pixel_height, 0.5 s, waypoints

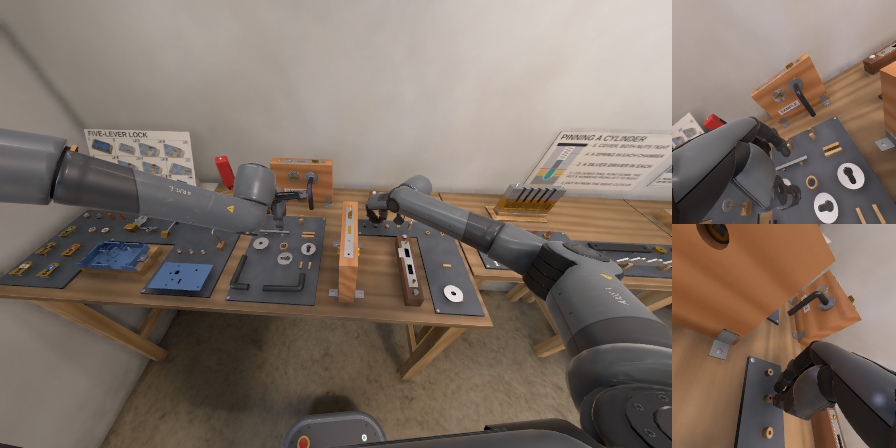R 149 569 587, 13 97 19, -83 0 55, 0, tips 17 39 124, 24 55 125, 6 56 125, -13 40 63. L -161 449 466, 0 100 0, 19 0 -98, 25, tips 17 -18 123, 26 -75 125, 6 -44 74, -13 -40 67. Base. Camera 613, 0 71 70, 100 0 0

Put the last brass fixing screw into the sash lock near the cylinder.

R381216187500469501500t500504499i500498500m500498499r500500500 L279218164500500500501t500500500i500500500m500500500r500500500 B500500500
